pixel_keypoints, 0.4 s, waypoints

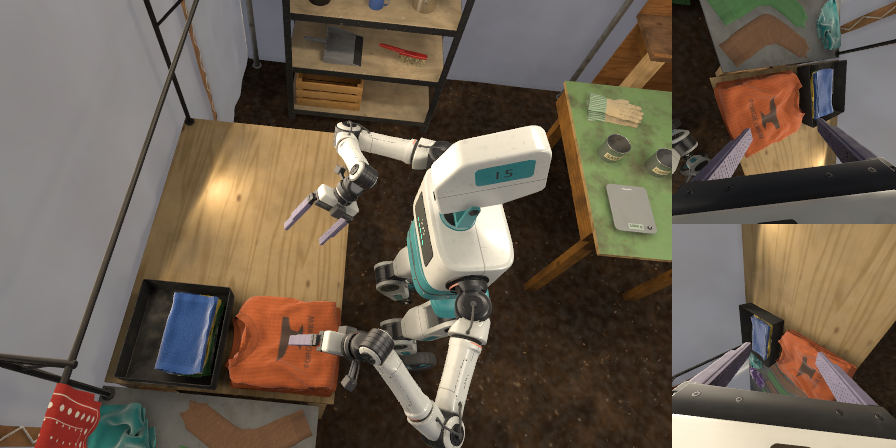R -90 26 1336, -64 61 47, 75 35 56, 120. L -56 318 1176, -56 21 80, -81 -32 -48, 120. Base. Camera 2304, 6 -45 -89

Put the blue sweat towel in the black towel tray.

done
